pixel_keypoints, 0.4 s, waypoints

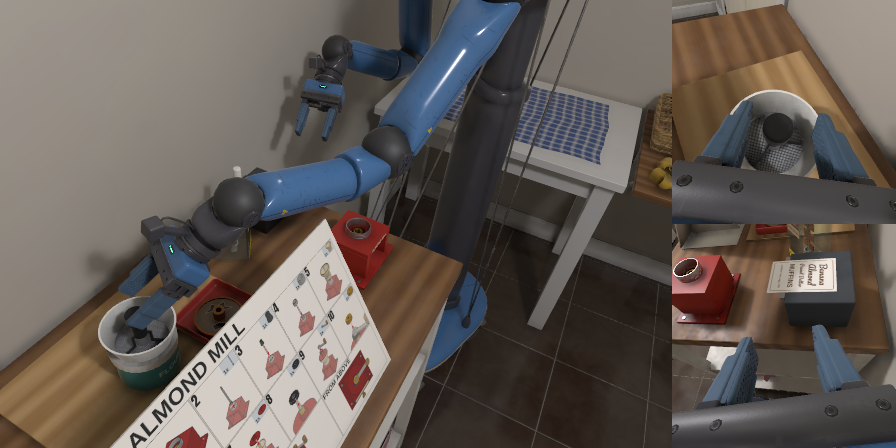R -57 -218 1207, -27 94 -22, -96 -23 18, 55. L -304 120 772, -73 68 12, -46 -61 65, 60. Base. Camera 1628, 6 -75 -66

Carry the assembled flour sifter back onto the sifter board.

R489295500 L398478531339527534348577534 B500500500
